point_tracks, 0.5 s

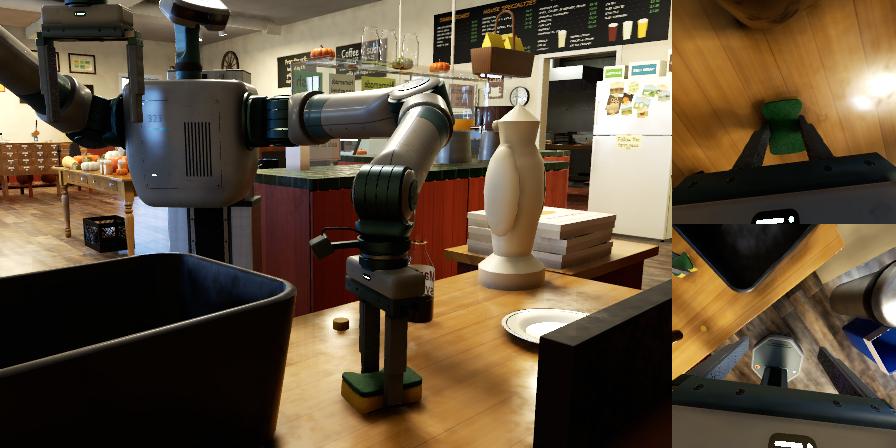R -390 -176 904, 0 99 16, -100 -1 8, 128. L 61 216 753, 0 99 17, -43 -15 89, 51. Camera 1115, 0 -99 -16
0: (88.5, 36.9, 0.885)
1: (138.1, 114.1, 0.898)
2: (50.1, 114.3, 0.910)
10: (381.8, 297.4, 0.733)
11: (367.5, 373.0, 0.785)
12: (394.0, 394.6, 0.721)

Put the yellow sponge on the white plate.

0: (88.5, 36.9, 0.885)
1: (138.2, 114.1, 0.898)
2: (50.2, 114.4, 0.910)
10: (397.3, 303.5, 0.699)
11: (382.2, 383.0, 0.749)
12: (410.4, 405.4, 0.687)
